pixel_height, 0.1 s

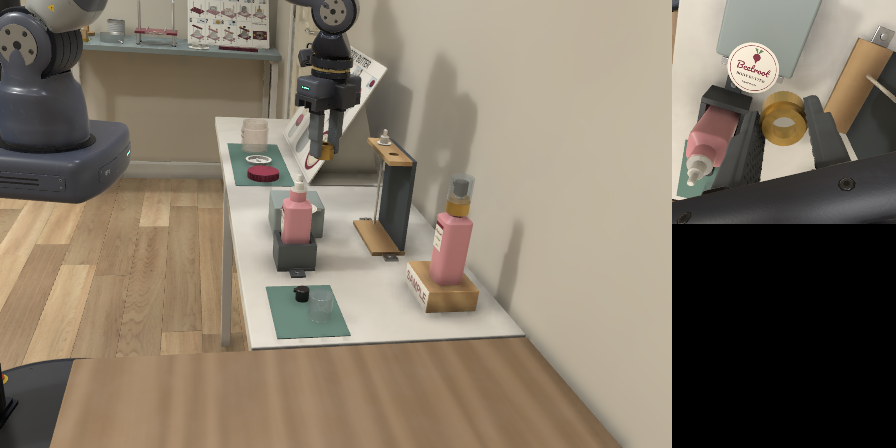R 7 294 1027, 0 100 1, 66 -1 75, 32. Base. Camera 464, 3 39 92, 100 -9 0

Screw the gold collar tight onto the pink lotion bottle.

R312147184499498500468 B500500500
